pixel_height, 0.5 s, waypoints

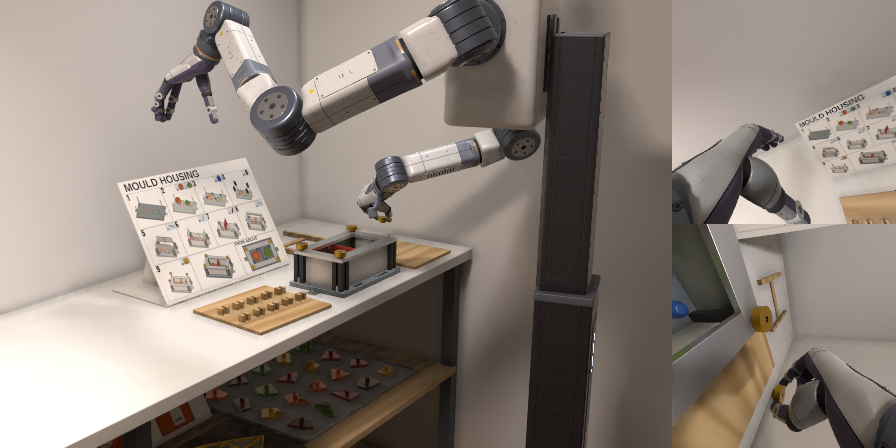R 123 560 2270, 40 71 58, -82 0 58, 11, tips 15 28 124, 16 64 125, 6 45 63, -10 43 56, -22 42 51. L -308 239 1851, 0 100 0, 92 0 -40, 96, tips 15 12 123, 21 -106 124, 4 -106 125, -13 -107 122, -28 -104 102. Base. Camera 666, 0 25 97, 100 0 0

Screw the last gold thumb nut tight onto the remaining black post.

R385218131500500500489t501513496i502488497m500500500r500501500l501499500 L189116427 B500500500
